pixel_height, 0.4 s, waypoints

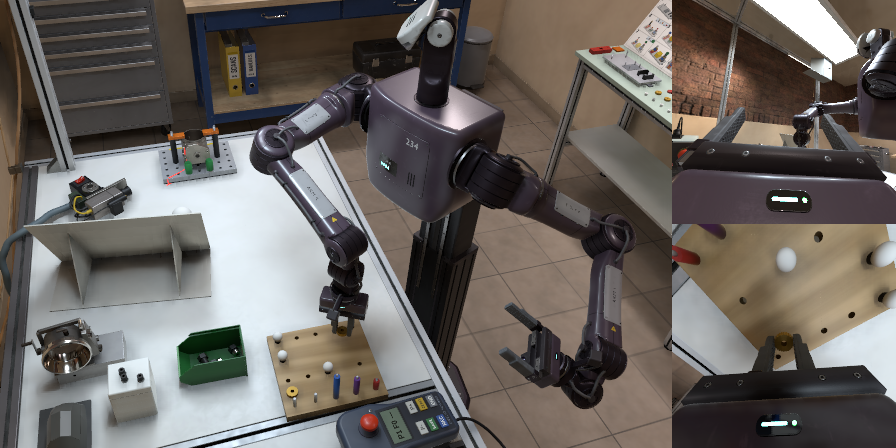R 55 1215 1012, 0 100 0, -97 0 23, 26. L 376 964 808, -79 -57 23, 29 0 96, 110. Base. Camera 1282, 2 65 76, 100 -3 0

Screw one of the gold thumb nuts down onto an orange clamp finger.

R302280134499509500494 L508329319500500500500 B500500500
